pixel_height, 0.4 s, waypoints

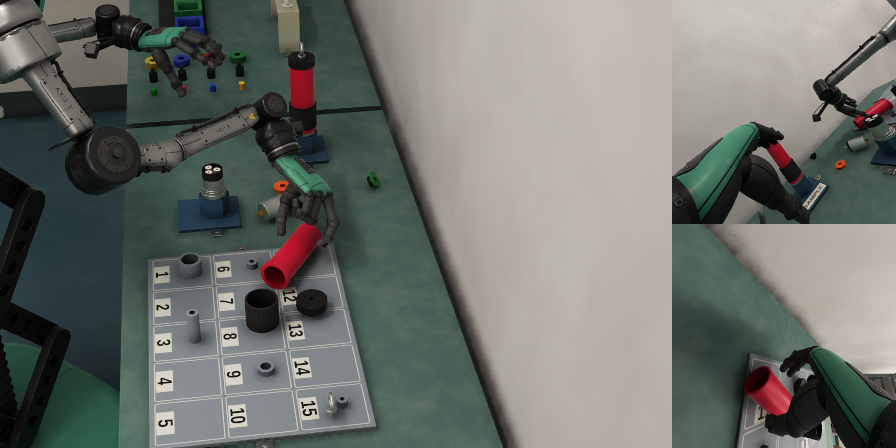R -63 1137 1587, -20 88 -43, 91 0 -42, 64, tips 15 7 124, 24 86 126, 6 86 125, -10 40 66, -21 39 60. L -277 1025 1959, 64 70 -31, -63 71 31, 96, tips 15 12 123, 21 -106 124, 4 -106 125, -12 -107 122, -28 -104 102. Base. Camera 1184, 0 58 82, 100 0 0

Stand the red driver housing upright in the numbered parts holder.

R302240030500499500501t500500500i500500500m500500500r500500500l500501499 L196076159 B500500500
